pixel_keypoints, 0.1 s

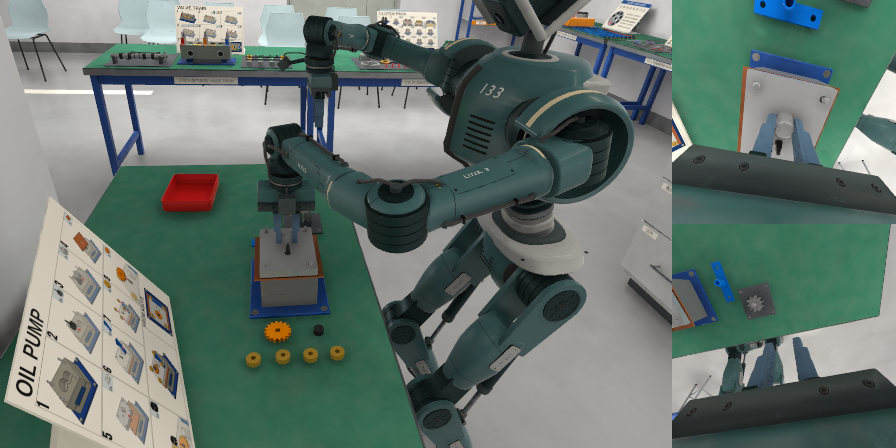R -45 -261 1147, -4 85 52, -14 -52 84, 26. L -102 26 948, -5 85 53, 99 -3 13, 23. Base. Camera 638, 4 -85 -52

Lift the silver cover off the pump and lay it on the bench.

R482271500482348500480339500 L450426489454504487445504491 B500500500
